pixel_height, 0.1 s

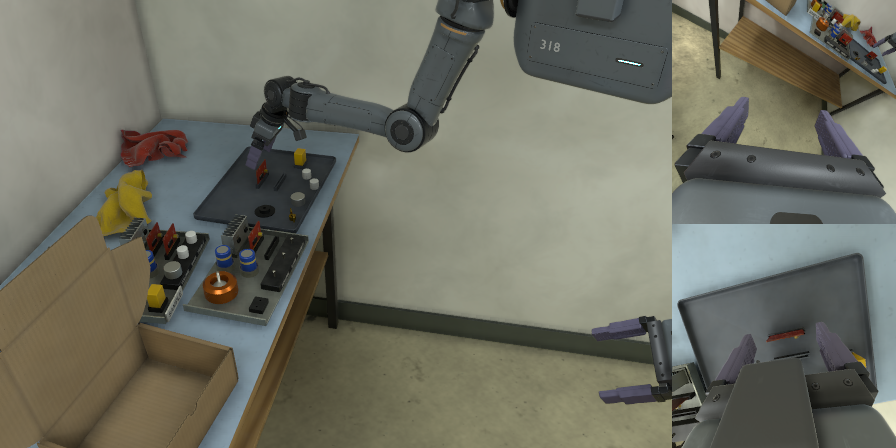R -236 831 1431, -38 91 13, 33 0 95, 87. L 395 767 638, -81 52 28, 15 -29 95, 94. Base. Camera 921, -2 60 80, 100 4 0

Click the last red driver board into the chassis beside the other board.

R259155088500499500500 L605363154 B500500500
